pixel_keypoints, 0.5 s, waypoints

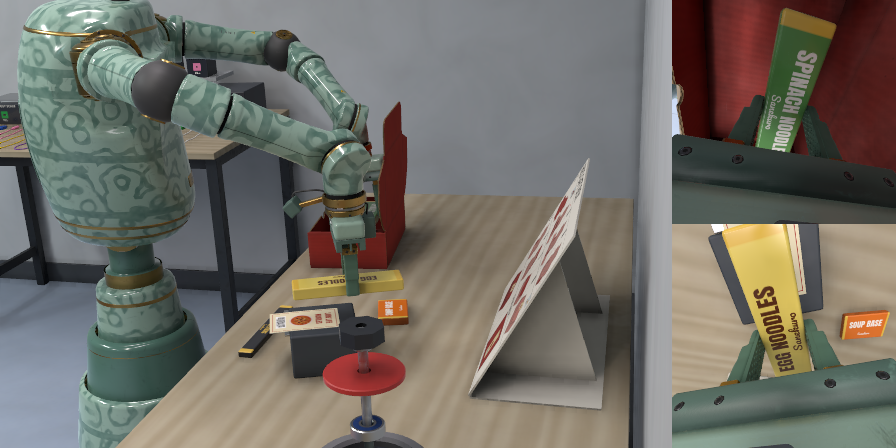R 24 95 1477, 8 94 32, -9 -31 94, 45. L 69 -28 1995, 18 94 29, 96 -11 -26, 46. Base. Camera 686, -7 -95 -31

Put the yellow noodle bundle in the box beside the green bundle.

R508480500516594501512574498 L523444510546518511520522510 B500500500
